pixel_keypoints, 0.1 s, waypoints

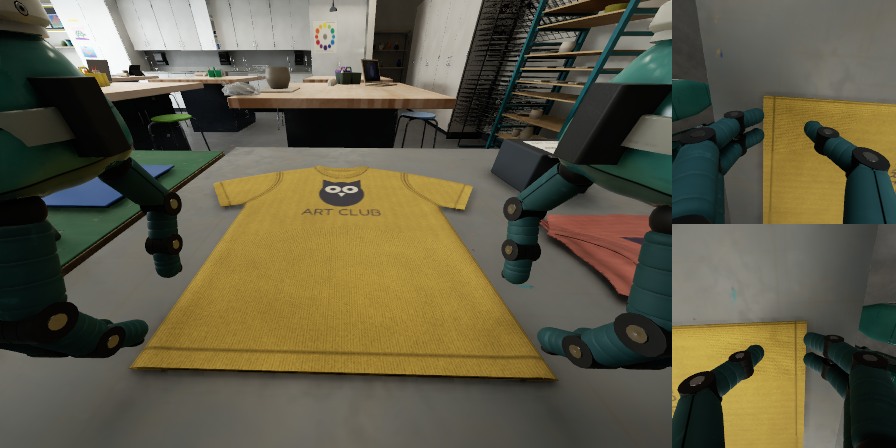R 153 53 163, 0 82 57, -1 57 -82, 40, tips 0 -29 146, 12 28 147, -12 28 147. L -145 49 166, 0 82 57, 1 -57 82, 40, tips 0 29 146, 12 -28 147, -12 -28 147. Base. Head 0 35. Camera 198, 0 -82 -57

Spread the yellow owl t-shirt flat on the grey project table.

R829390586673579544730684559t500500500i500501500m500501500 L194379581337574533286666569t500500500i500500500m500500500 B500500500 E503501
